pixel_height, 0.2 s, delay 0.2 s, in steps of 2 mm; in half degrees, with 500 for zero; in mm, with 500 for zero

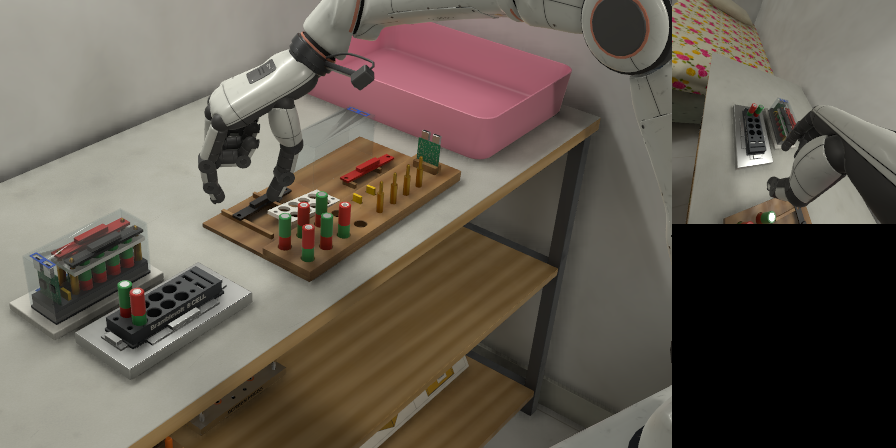R -98 674 1136, -6 100 -3, -97 -6 -22, 35, tips 21 28 176, 21 106 178, 9 62 105, -14 57 94, -31 55 84. Camera 1604, 2 54 84, 100 -4 0

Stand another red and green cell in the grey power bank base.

R293168461501520498489t500507500i499492500m500500500r500500500l501500500
